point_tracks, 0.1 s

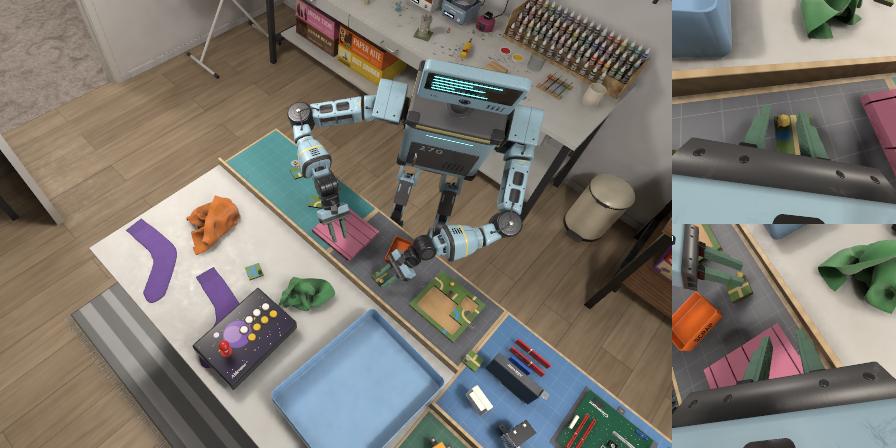R 14 49 1810, 24 92 31, -90 33 -29, 33. L 175 211 1798, -70 61 38, -40 -77 49, 36. Base. Camera 1624, 5 -56 -83
0: (331.0, 206.5, 1.773)
1: (344.9, 233.6, 1.818)
2: (332.3, 238.4, 1.802)
10: (405.4, 260.7, 1.752)
11: (378.1, 273.0, 1.811)
12: (384.7, 285.3, 1.784)
base: (0.000, 0.000, 0.000)

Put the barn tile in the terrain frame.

0: (331.0, 206.6, 1.773)
1: (344.9, 233.7, 1.818)
2: (332.3, 238.4, 1.802)
10: (405.1, 261.2, 1.755)
11: (377.8, 273.5, 1.814)
12: (384.5, 285.7, 1.786)
